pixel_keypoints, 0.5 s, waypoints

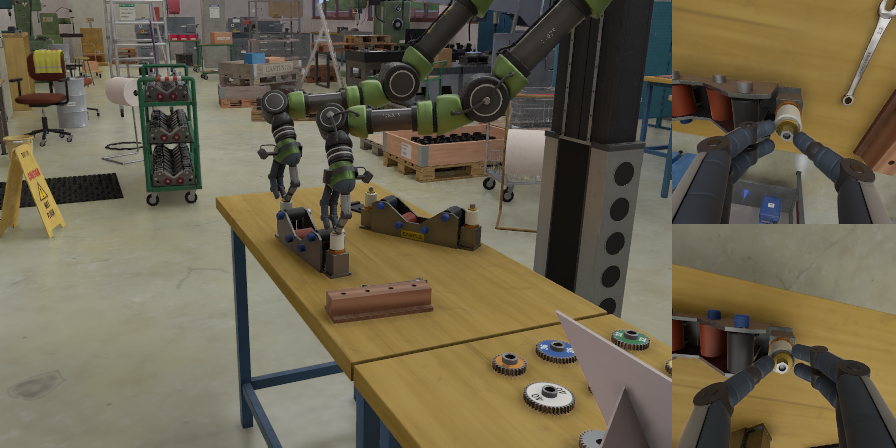R -141 -81 1809, -9 95 29, -62 -28 73, 19, tips 0 -19 146, 12 17 146, -12 18 147. L -3 2 1547, -12 95 31, 43 33 -84, 19, tips 0 18 145, 12 -18 147, -12 -17 147. Base. Camera 595, 0 -95 -30

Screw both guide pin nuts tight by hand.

R453390499458455511441455486t500500500i500500500m500500500 L506426497510502510490500485i500500500m500500500 B500500500
